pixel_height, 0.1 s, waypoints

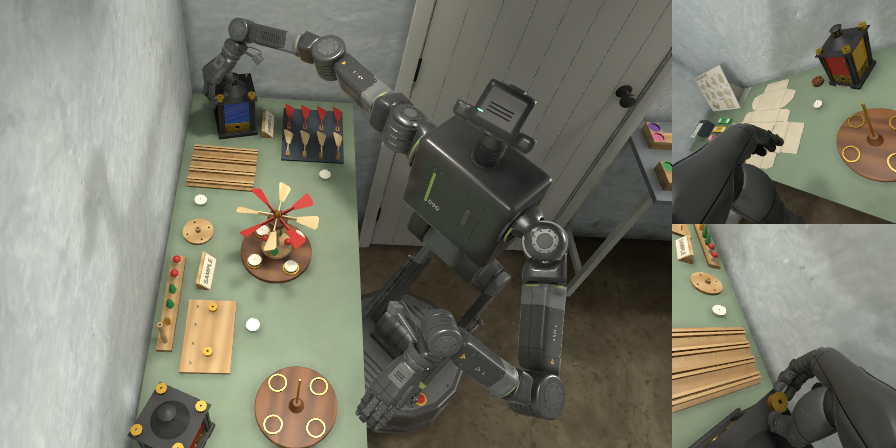R -232 1342 1413, -1 100 -1, -77 -1 -64, 20, tips 15 29 124, 24 65 125, 6 63 125, -10 40 66, -22 39 60. L 221 1235 433, 0 100 0, 74 0 67, 96, tips 15 12 123, 21 -106 124, 4 -106 125, -13 -107 122, -28 -104 102. Base. Camera 1521, 8 81 57, 99 -10 0

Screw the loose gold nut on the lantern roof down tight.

R219095179500500500484t502515496i499491498m500493497r500501498l501500498 L381394287500500500500 B500500500
